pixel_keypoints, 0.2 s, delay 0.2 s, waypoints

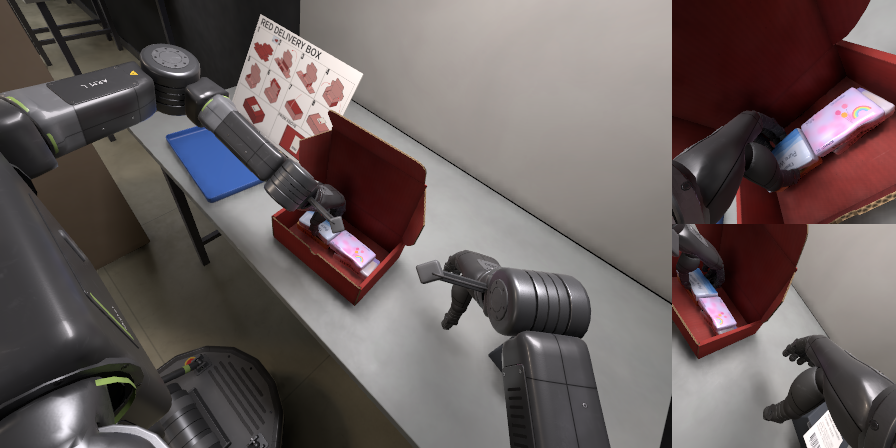R 193 122 538, -12 62 77, 28 -73 63, 84, tips 15 -3 124, 21 96 125, 4 96 125, -12 96 121, -28 97 106. L -27 1 751, -16 58 80, -69 52 -51, 43, tips 16 -16 125, 21 -75 125, 4 -74 126, -13 -69 121, -27 -70 109. Base. Camera 635, 11 -62 -78

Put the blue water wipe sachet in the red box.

R645549500610644505612570496t500506500i500493500m500494500r500494500l500495502 L495450501479508504496491499t499498500i500501500m500499500r500499500l500498500 B500500500
